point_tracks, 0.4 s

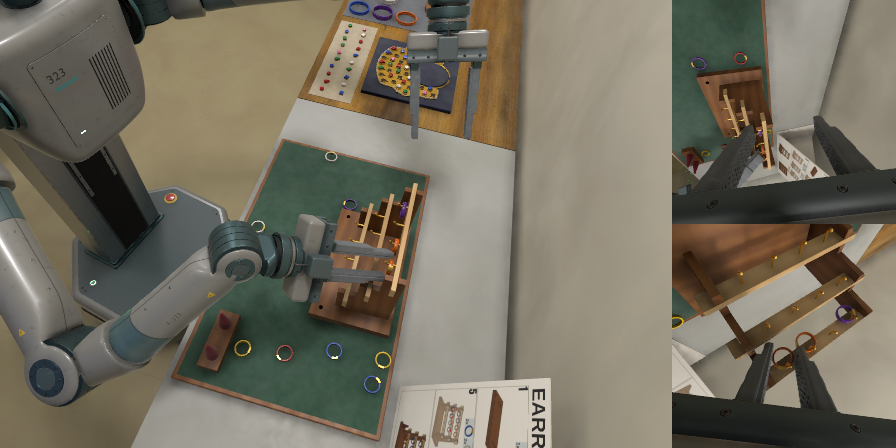R 79 71 734, 86 12 50, 24 -95 -18, 30. L 191 -169 773, 4 92 40, 99 3 -17, 82. Base. Camera 828, 7 -53 -84
0: (319.9, 258.5, 0.674)
1: (377.0, 277.4, 0.738)
2: (384.6, 250.3, 0.729)
10: (444.2, 59.7, 0.725)
11: (469.1, 129.9, 0.764)
12: (411.7, 130.3, 0.781)
base: (0.000, 0.000, 0.000)

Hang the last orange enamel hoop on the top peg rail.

0: (317.5, 258.3, 0.672)
1: (373.9, 281.3, 0.737)
2: (383.7, 245.9, 0.725)
10: (433.2, 70.0, 0.745)
11: (446.2, 138.4, 0.787)
12: (410.9, 137.8, 0.798)
